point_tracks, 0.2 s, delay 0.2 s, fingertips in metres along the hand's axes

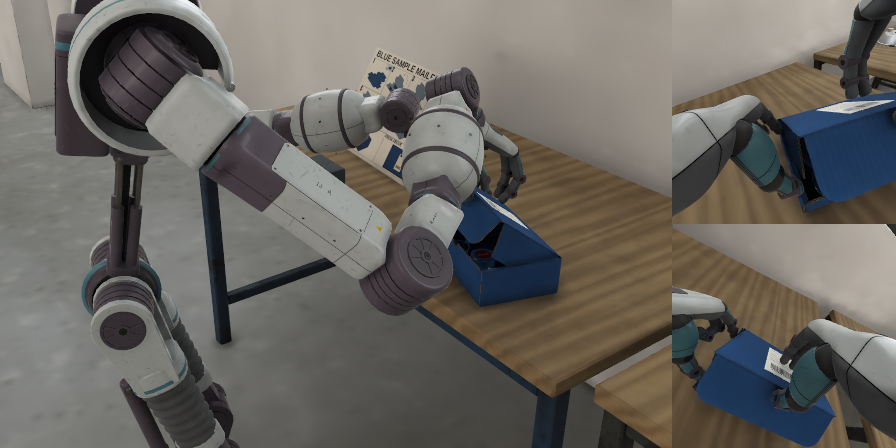R 311 -67 1731, -8 90 44, 96 -5 27, 51, tips 20 22 153, 30 93 154, 6 93 155. L 289 -53 1895, 13 99 8, -96 14 -23, 62, tips 23 -2 154, 21 -115 155, 9 -54 88. Base. Camera 1741, -2 -88 -47
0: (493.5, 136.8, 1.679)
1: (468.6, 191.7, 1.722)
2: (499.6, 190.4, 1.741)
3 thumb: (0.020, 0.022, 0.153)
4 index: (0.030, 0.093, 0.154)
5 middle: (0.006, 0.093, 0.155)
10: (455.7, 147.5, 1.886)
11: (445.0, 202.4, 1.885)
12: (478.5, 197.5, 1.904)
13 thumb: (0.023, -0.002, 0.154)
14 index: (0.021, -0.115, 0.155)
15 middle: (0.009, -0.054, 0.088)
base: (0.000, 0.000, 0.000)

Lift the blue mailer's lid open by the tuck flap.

0: (500.7, 133.6, 1.680)
1: (476.2, 187.8, 1.723)
2: (500.2, 188.2, 1.739)
3 thumb: (0.023, 0.027, 0.153)
4 index: (0.030, 0.093, 0.155)
10: (455.8, 150.3, 1.887)
11: (445.1, 205.1, 1.887)
12: (478.6, 200.2, 1.906)
13 thumb: (0.021, -0.002, 0.154)
